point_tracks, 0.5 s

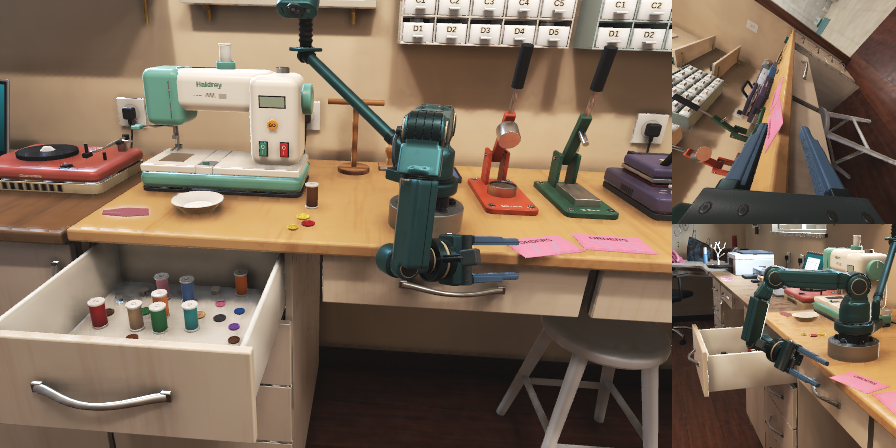R 301 60 820, 91 2 40, -1 100 -2, 47. Camera 532, 3 -93 -37
0: (452.7, 258.6, 0.771)
1: (509.2, 238.5, 0.821)
2: (509.1, 277.3, 0.819)

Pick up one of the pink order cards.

0: (456.5, 263.2, 0.792)
1: (517.7, 240.1, 0.822)
2: (512.4, 270.5, 0.841)
